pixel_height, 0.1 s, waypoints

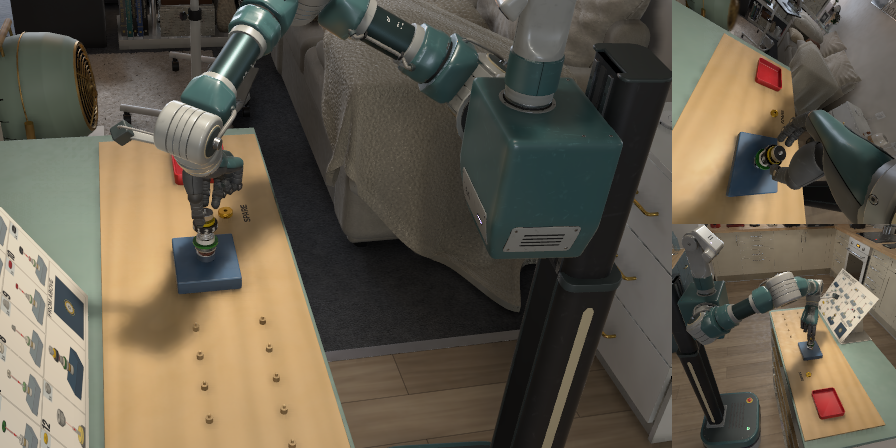R -149 765 1097, 1 100 0, 17 -1 99, 36, tips 15 21 124, 24 72 125, 6 73 125, -10 40 67, -21 39 59. Base. Camera 894, 4 58 81, 100 -7 0

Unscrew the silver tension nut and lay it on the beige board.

R204209126499498500499t500501500i500499500m500499500r500500500l500500500 B500500500
